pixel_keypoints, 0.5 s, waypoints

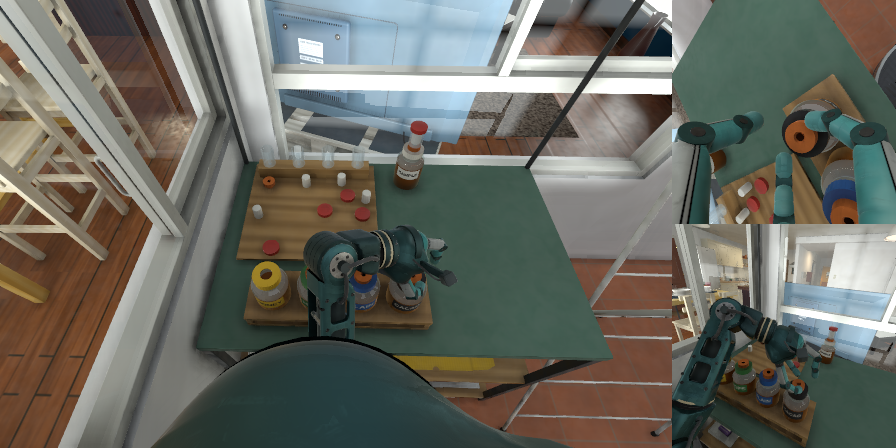R 163 86 632, 50 33 80, -79 55 26, 48, tips 0 -32 153, 28 16 153, -28 16 153. Base. Head -8 55. Camera 761, 0 -57 -82

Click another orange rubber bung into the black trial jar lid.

R560541503589556509572572497t500514500i488493500m513493500 B500500500 E501500
